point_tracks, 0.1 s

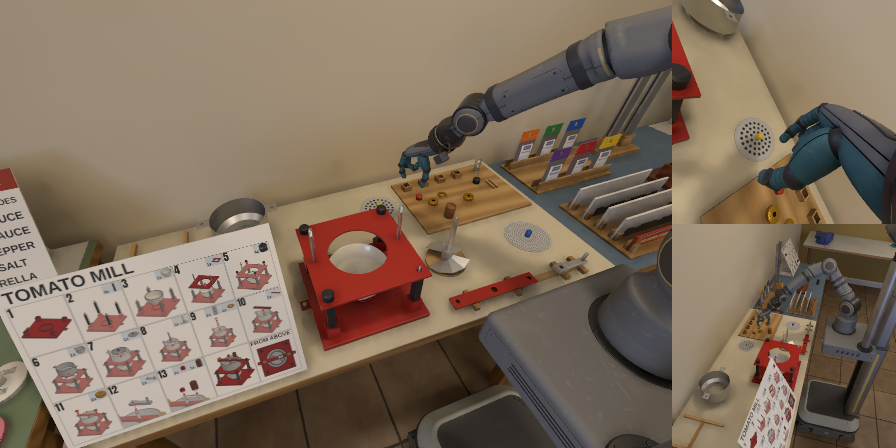R 192 -114 788, 6 73 68, -70 -45 55, 26, tips 13 12 105, 13 66 105, 6 36 62. Base. Camera 1409, -6 -73 -68
0: (417.5, 132.7, 0.707)
1: (419.8, 180.9, 0.775)
2: (404.4, 174.0, 0.801)
3: (0.013, 0.012, 0.105)
4: (0.013, 0.066, 0.105)
5: (0.006, 0.036, 0.062)
base: (0.000, 0.000, 0.000)

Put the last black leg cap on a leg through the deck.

0: (436.7, 132.8, 0.749)
1: (436.6, 178.8, 0.817)
2: (423.1, 171.1, 0.845)
5: (0.006, 0.037, 0.061)
